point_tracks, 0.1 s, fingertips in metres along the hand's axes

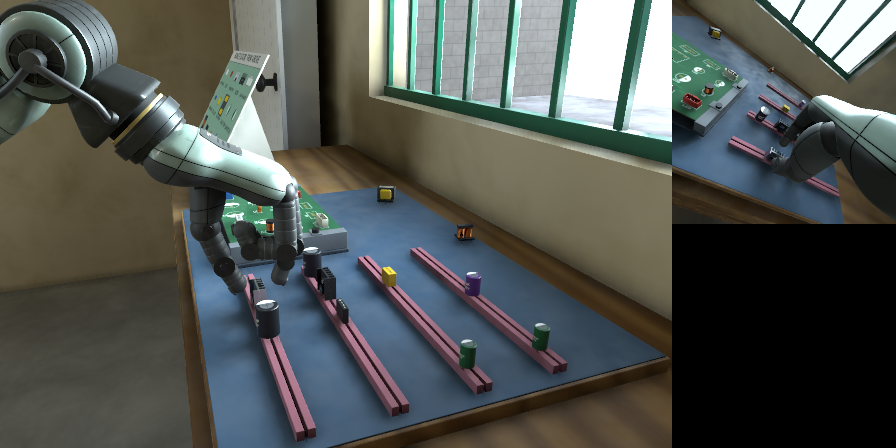R -80 50 512, 9 92 37, 97 -16 18, 12, tips 20 34 149, 20 78 151, 8 52 89, -13 49 79. Base. Camera 291, -2 -94 -35
0: (238.4, 157.9, 0.468)
1: (241.4, 274.6, 0.510)
2: (272.2, 269.1, 0.515)
3 thumb: (0.020, 0.034, 0.149)
4 index: (0.020, 0.078, 0.151)
5 middle: (0.008, 0.052, 0.089)
6 ring: (-0.013, 0.049, 0.079)
base: (0.000, 0.000, 0.000)

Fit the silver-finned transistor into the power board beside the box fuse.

0: (239.1, 166.4, 0.471)
1: (243.5, 281.5, 0.513)
2: (271.4, 276.4, 0.518)
3 thumb: (0.019, 0.036, 0.149)
4 index: (0.020, 0.075, 0.150)
